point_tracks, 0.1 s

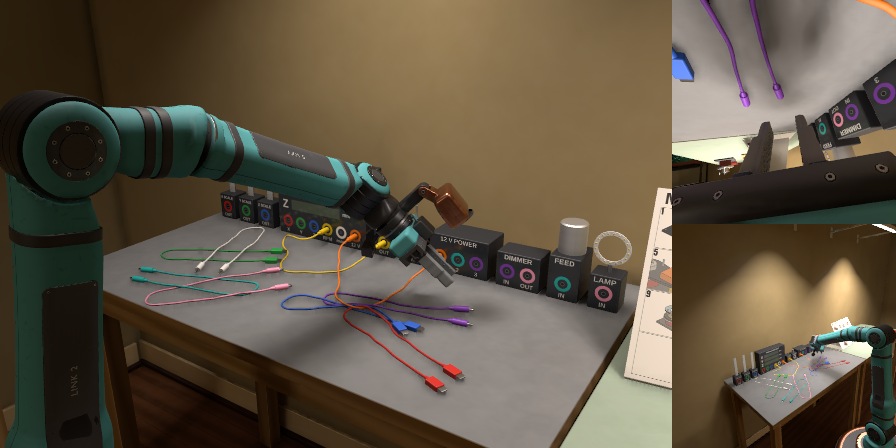R 206 96 1159, 71 70 8, 23 -34 91, 28. Camera 561, -3 -94 -34
0: (400.3, 229.7, 1.150)
1: (445.0, 280.0, 1.137)
2: (446.7, 269.3, 1.181)

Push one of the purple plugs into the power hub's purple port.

0: (402.6, 233.6, 1.151)
1: (447.3, 283.9, 1.138)
2: (448.9, 273.1, 1.182)
